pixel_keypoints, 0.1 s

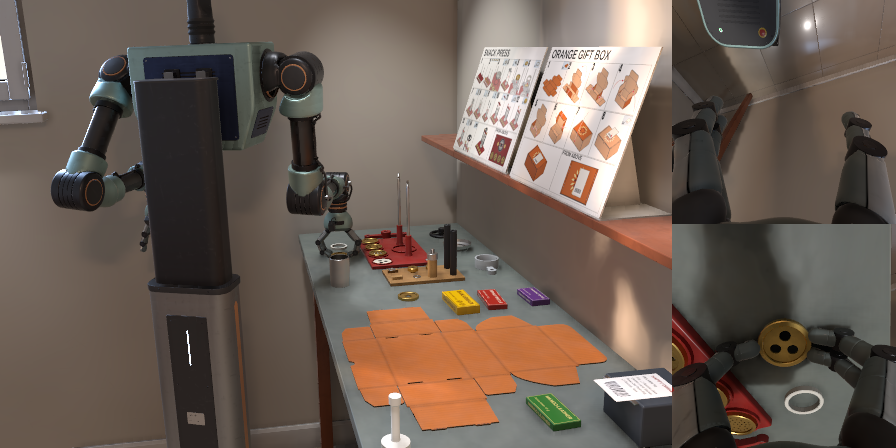R 11 102 2174, 4 97 25, -97 -2 22, 47, tips 0 -33 131, 12 32 132, -12 31 132. L -503 71 2055, 7 92 38, -97 -2 25, 126, tips 0 75 145, 12 -74 147, -12 -74 147. Base. Camera 645, -4 -97 -25

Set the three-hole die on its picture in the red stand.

R501492500511547501494547499t500506499i500496499m500496498 L324478500309533500353536500 B500500500
